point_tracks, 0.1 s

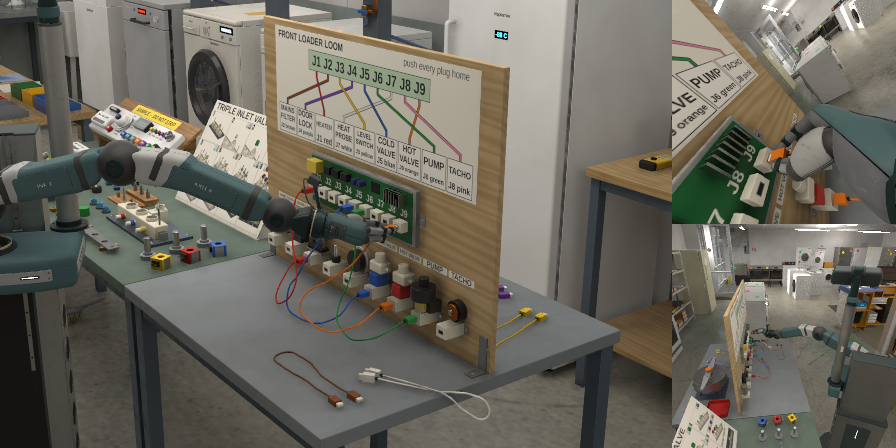R 112 9 2206, 84 -2 55, 51 41 -76, 4, tips 11 33 124, 16 59 126, 7 45 62. Base. Camera 995, -1 -94 -33
0: (340.6, 228.7, 2.140)
1: (383.9, 225.0, 2.215)
2: (389.9, 229.6, 2.197)
3: (0.011, 0.033, 0.124)
4: (0.016, 0.059, 0.126)
5: (0.007, 0.045, 0.062)
base: (0.000, 0.000, 0.000)

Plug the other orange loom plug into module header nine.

0: (342.7, 227.6, 2.144)
1: (386.2, 224.3, 2.217)
2: (391.2, 228.3, 2.202)
3: (0.019, 0.066, 0.108)
4: (0.023, 0.023, 0.106)
base: (0.000, 0.000, -0.001)
